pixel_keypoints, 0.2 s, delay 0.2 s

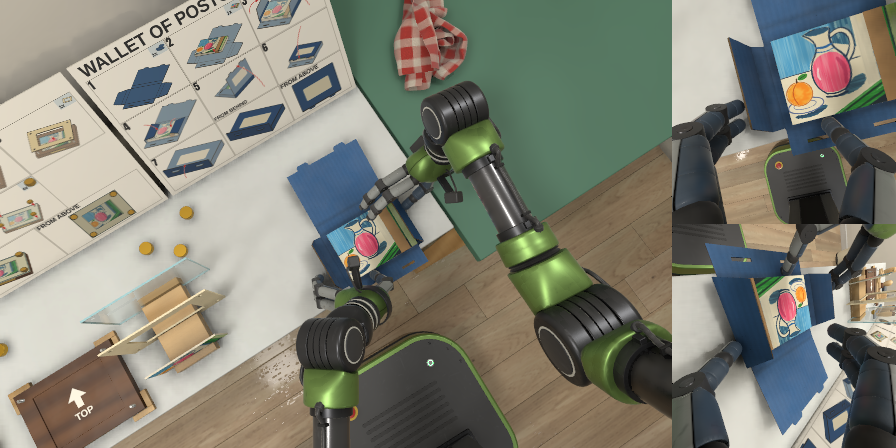R 97 -33 904, -54 60 60, -68 11 -72, 95, tips 0 -57 145, 12 55 147, -12 56 147. L 23 104 917, -18 -23 96, 98 -16 14, 85, tips 0 51 145, 12 -51 147, -12 -51 147. Base. Camera 944, 0 -19 -98

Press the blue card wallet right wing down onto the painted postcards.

R589410498564473496527481500t500500500i500500500m500500500 L526621507540577507481593505t500501500i500499500m500500500 B500500500
